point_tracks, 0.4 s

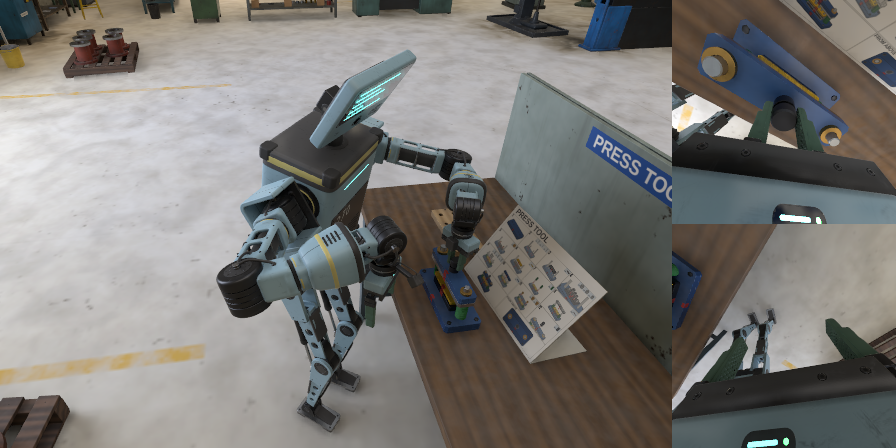R 107 193 1032, 1 80 60, -46 54 -71, 110. L 379 124 1365, 1 80 60, 52 51 -69, 31. Base. Camera 1087, 0 -80 -60
0: (382.5, 266.6, 0.960)
1: (389.7, 286.2, 1.078)
2: (368.4, 322.3, 0.986)
10: (460.7, 232.5, 1.292)
11: (460.2, 266.8, 1.347)
12: (448.7, 257.5, 1.382)
base: (0.000, 0.000, 0.000)

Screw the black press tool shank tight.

0: (382.3, 266.5, 0.960)
1: (389.5, 286.1, 1.078)
2: (368.3, 322.2, 0.987)
10: (460.5, 232.5, 1.292)
11: (453.5, 266.5, 1.349)
12: (454.6, 257.6, 1.382)
